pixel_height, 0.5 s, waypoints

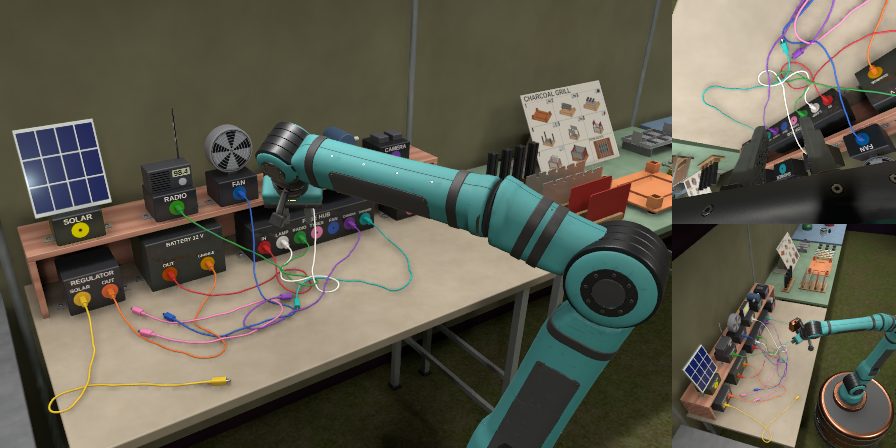R -83 541 1119, 3 82 57, -100 0 4, 34. Base. Camera 819, 0 45 89, 100 1 0

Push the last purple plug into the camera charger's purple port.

R273252160504574499500 B500500500
